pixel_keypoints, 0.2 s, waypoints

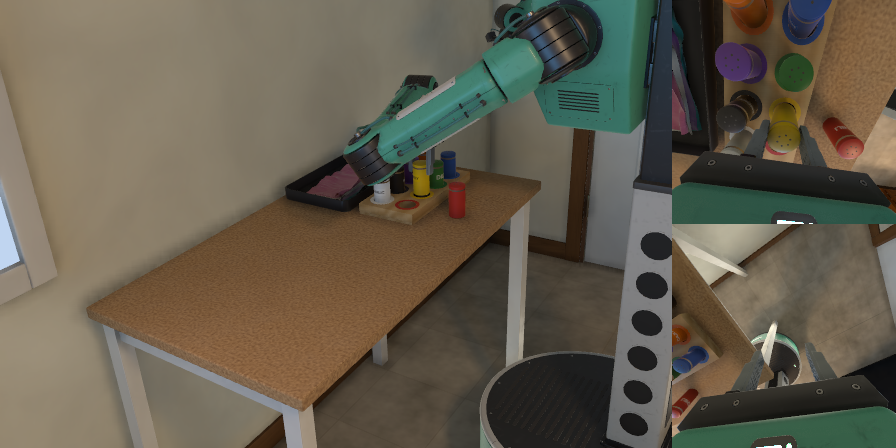R 503 -391 2077, 7 90 43, 82 -30 48, 61. L 221 -145 1842, 6 90 43, 81 21 -55, 42. Base. Camera 779, -8 -90 -43

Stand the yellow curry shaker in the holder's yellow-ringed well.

R671239500 L583353502593421503574417501 B500500500
